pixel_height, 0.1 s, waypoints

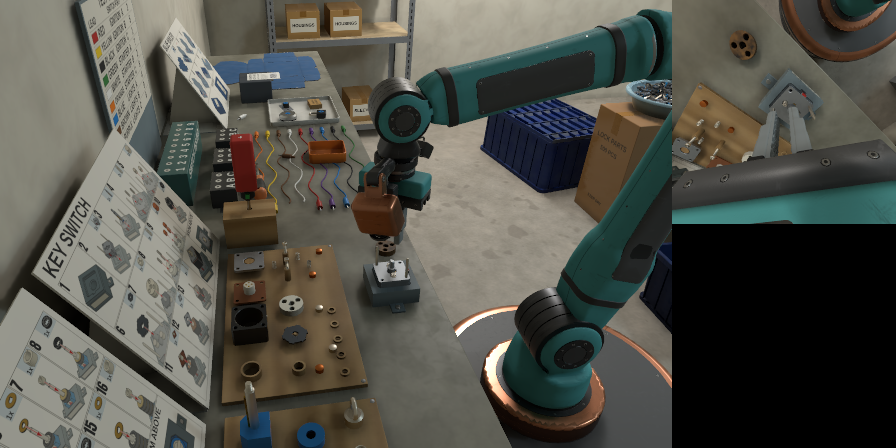R 91 496 741, 0 100 -1, 89 0 -46, 14. Camera 596, -1 54 84, 100 1 0

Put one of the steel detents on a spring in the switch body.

R374229122500518500500
